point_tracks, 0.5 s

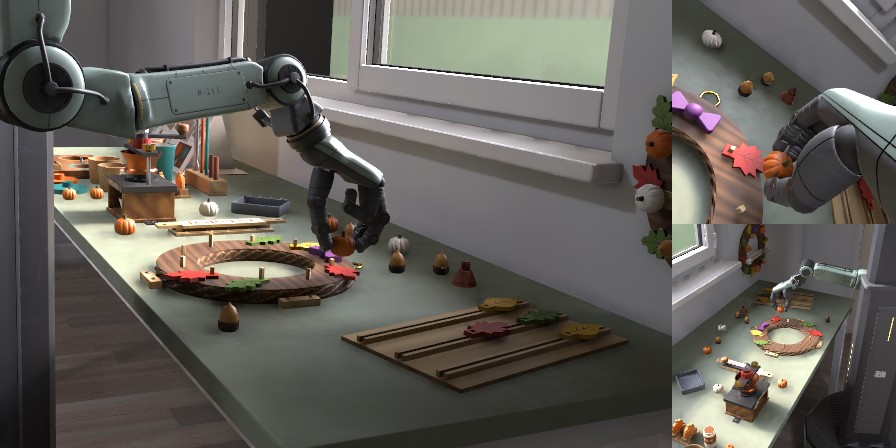R 11 23 1357, -5 98 19, 93 -2 37, 31, tips 20 30 149, 31 80 149, 8 80 150, -13 52 68. Base. Camera 380, 5 -98 -20
0: (346.8, 158.8, 1.335)
1: (326.4, 238.5, 1.348)
2: (358.0, 237.6, 1.367)
3: (0.020, 0.030, 0.149)
4: (0.031, 0.080, 0.149)
5: (0.008, 0.080, 0.150)
6: (-0.013, 0.052, 0.068)
base: (0.000, 0.000, 0.000)

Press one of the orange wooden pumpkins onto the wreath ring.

0: (344.7, 156.3, 1.389)
1: (329.4, 232.6, 1.407)
2: (351.4, 232.2, 1.418)
3: (0.021, 0.048, 0.145)
4: (0.030, 0.074, 0.148)
5: (0.008, 0.071, 0.147)
6: (-0.013, 0.051, 0.068)
